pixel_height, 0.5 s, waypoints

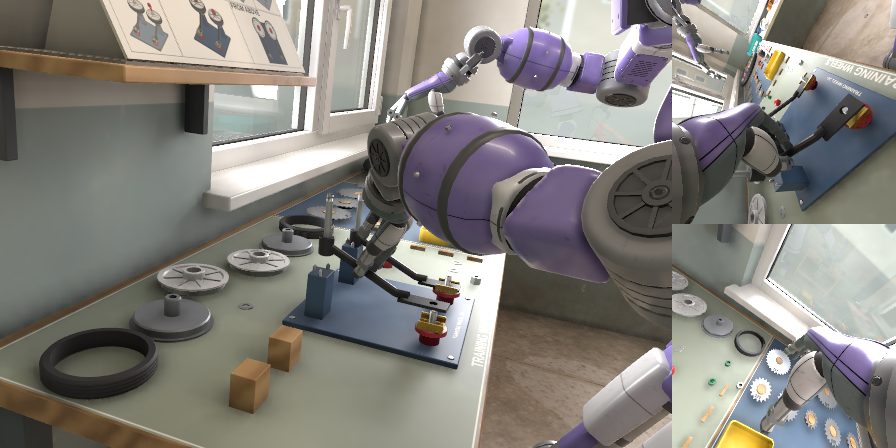R 186 115 1170, 0 100 0, -94 0 33, 96, tips 15 -12 123, 21 106 124, 4 106 125, -13 107 122. L 66 255 698, -37 91 17, -39 2 -92, 7, tips 14 -36 124, 24 -58 125, 6 -58 125, -11 -43 56. Base. Camera 349, 3 27 96, 99 -10 0

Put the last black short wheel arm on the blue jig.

R416134234 L364273083500500500493t501483494i498508497m500507497r500500500 B500500500
